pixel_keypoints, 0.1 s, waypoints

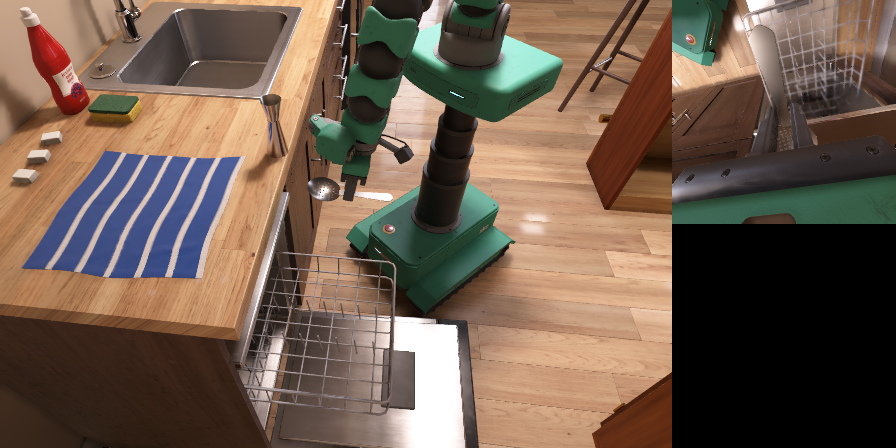R 28 -68 876, -13 64 76, -12 75 -65, 17. Camera 1477, -1 -66 -75

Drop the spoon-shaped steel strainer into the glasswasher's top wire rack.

R520424538511480528510490540
